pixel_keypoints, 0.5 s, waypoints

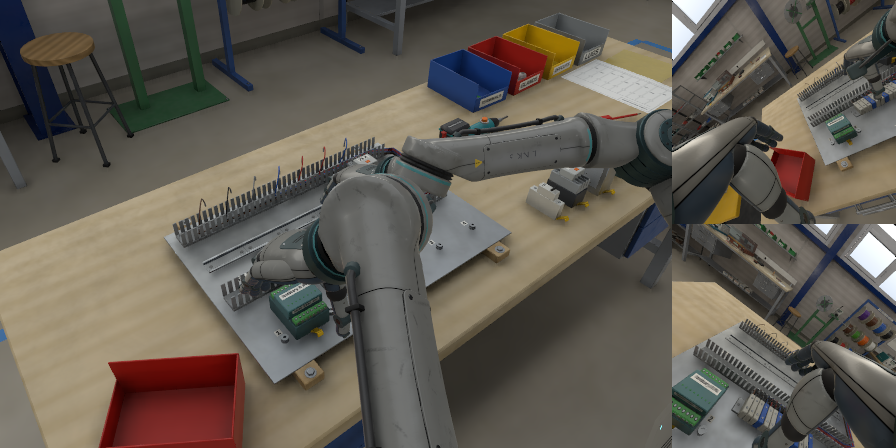R 18 -8 884, -15 68 72, -60 -64 48, 93, tips 15 -10 122, 21 104 119, 4 105 123, -13 106 120, -28 100 99. L -36 89 616, 0 75 67, 76 43 -49, 93, tips 15 10 122, 21 -103 119, 4 -105 123, -13 -106 119, -28 -102 98. Camera 766, 0 -74 -67

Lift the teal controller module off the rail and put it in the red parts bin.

R569347527575461525532404524t500499499i500501500m500501500r500500500l500501499 L466488709497618688445552682
